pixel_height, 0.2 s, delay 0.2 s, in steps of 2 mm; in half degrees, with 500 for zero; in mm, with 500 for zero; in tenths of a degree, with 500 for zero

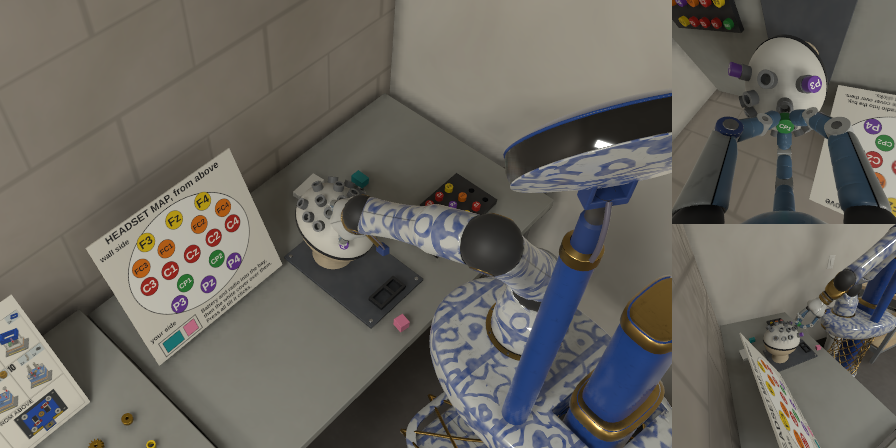R 13 1340 1054, -11 81 58, -96 5 -26, 14, tips 0 -13 145, 13 8 145, -13 8 145. Base. Camera 2331, -1 79 61, 100 1 0

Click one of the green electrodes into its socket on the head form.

R345220491500500500505t500523486i469482475m532482474 B500500500
